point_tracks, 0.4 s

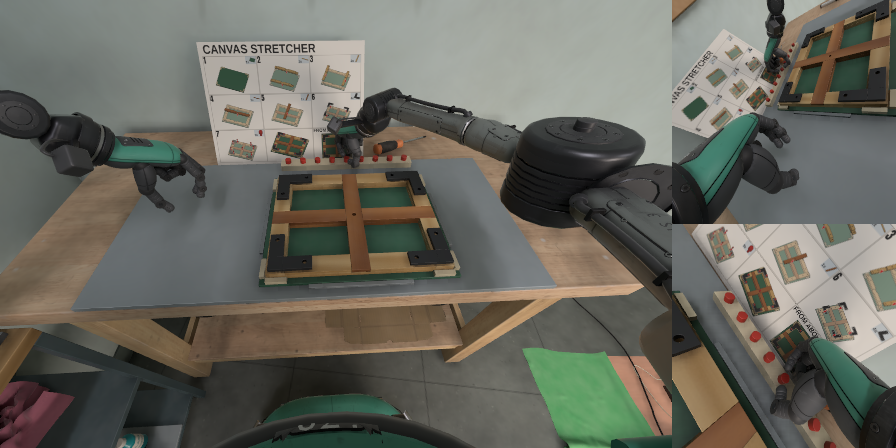R 30 -176 712, 0 64 77, -48 -67 56, 13, tips 17 26 106, 17 66 107, 6 43 74, -10 40 66, -21 39 59. L -288 -50 480, 0 65 76, -67 57 -48, 41, tips 15 -18 124, 24 -74 125, 6 -75 126, -10 -40 66, -21 -39 59. Base. Head -3 46. Camera 462, 0 -64 -77
0: (347.5, 118.8, 0.620)
1: (348.8, 163.2, 0.702)
2: (342.8, 156.8, 0.721)
3: (0.017, 0.026, 0.106)
4: (0.017, 0.066, 0.107)
5: (0.006, 0.043, 0.074)
6: (-0.010, 0.040, 0.066)
7: (-0.021, 0.039, 0.059)
10: (146.1, 139.2, 0.389)
11: (166.2, 205.0, 0.466)
12: (197.4, 188.2, 0.495)
13: (0.015, -0.018, 0.124)
14: (0.024, -0.074, 0.125)
15: (0.006, -0.075, 0.126)
16: (-0.010, -0.040, 0.066)
17: (-0.021, -0.039, 0.059)
base: (0.000, 0.000, 0.000)
head: (-0.055, 0.796)

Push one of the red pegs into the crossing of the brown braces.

0: (347.5, 118.8, 0.620)
1: (348.1, 162.5, 0.704)
2: (343.4, 157.5, 0.719)
3: (0.017, 0.031, 0.106)
4: (0.017, 0.061, 0.108)
5: (0.006, 0.043, 0.073)
7: (-0.022, 0.039, 0.059)
13: (0.015, -0.019, 0.124)
head: (-0.053, 0.794)
